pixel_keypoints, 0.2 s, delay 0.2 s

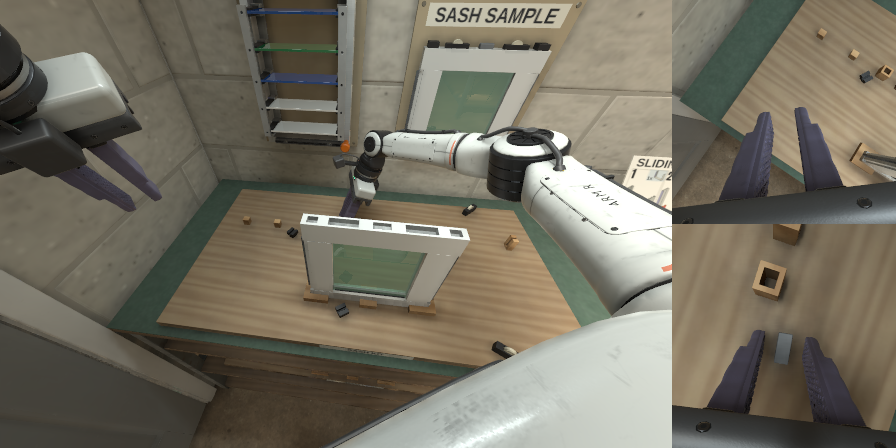R 26 -16 740, -30 67 67, -4 -72 70, 38. L -271 -39 324, -16 34 93, 83 -47 31, 23. Base. Head -21 46. Camera 567, 0 -70 -72

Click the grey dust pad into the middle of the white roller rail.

R521446501508495519507487483 L220366500 B500500500 E501500
